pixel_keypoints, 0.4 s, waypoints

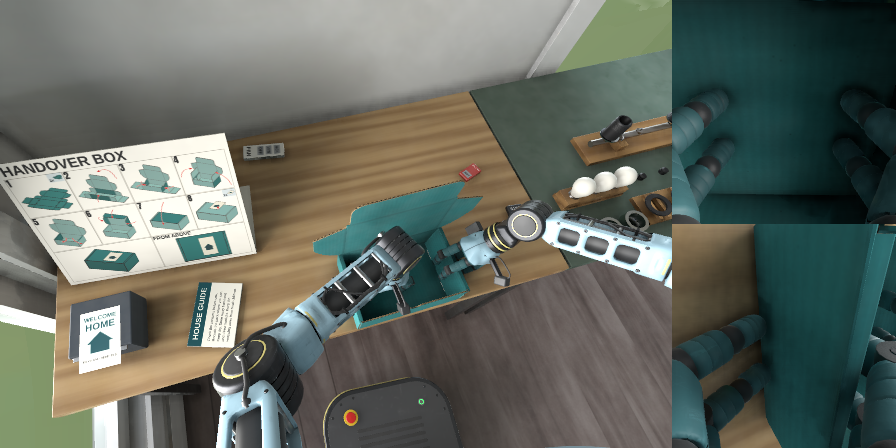R 256 100 844, -50 48 72, -82 2 -58, 22, tips 18 -18 129, 19 20 130, -19 19 131, -19 -17 130. L 103 141 831, -2 42 91, -95 26 -15, 69, tips 19 43 132, 19 -43 131, -19 -43 131, -19 43 131. Base. Camera 1607, 2 -42 -91

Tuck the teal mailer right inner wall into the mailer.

R640529475614560488602564500t500500500i500495499m500492498r500500501 L550570514528600513558586511t501497500i500502500m500500501r500499500 B500500500
